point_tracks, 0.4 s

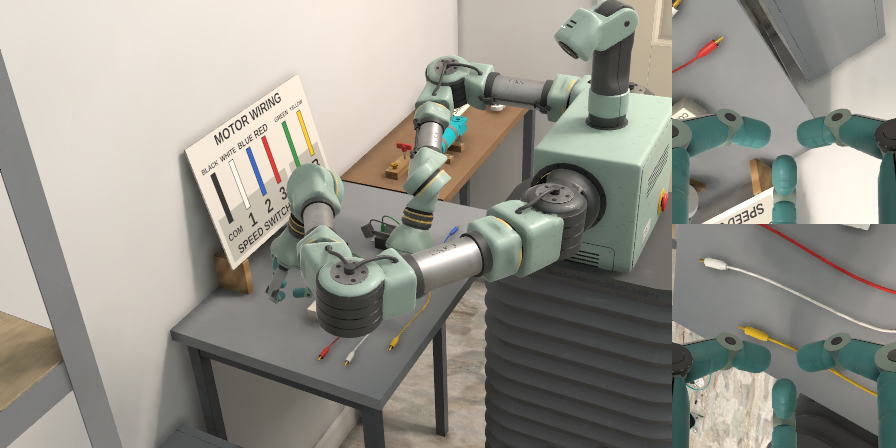R 122 146 1684, -23 96 19, 66 1 75, 22, tips 0 -19 132, 16 9 133, -16 10 133. L -92 128 1549, -24 78 58, -51 40 -76, 22, tips 0 19 133, 16 -9 132, -17 -9 132. Base. Camera 1076, -9 -85 -52
0: (410.9, 238.7, 1.661)
1: (389.7, 296.8, 1.668)
2: (402.4, 295.6, 1.699)
3: (0.000, -0.019, 0.132)
4: (0.016, 0.009, 0.133)
5: (-0.016, 0.010, 0.133)
10: (299.0, 242.4, 1.480)
11: (278.3, 298.1, 1.533)
12: (290.9, 287.4, 1.565)
13: (0.000, 0.019, 0.133)
14: (0.016, -0.009, 0.132)
15: (-0.017, -0.009, 0.132)
base: (0.000, 0.000, 0.000)

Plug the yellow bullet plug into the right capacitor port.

0: (406.9, 259.1, 1.659)
1: (393.3, 320.0, 1.650)
2: (401.1, 317.7, 1.688)
5: (-0.017, 0.010, 0.133)
10: (299.0, 242.6, 1.480)
11: (278.3, 298.4, 1.533)
12: (290.9, 287.7, 1.565)
14: (0.017, -0.010, 0.132)
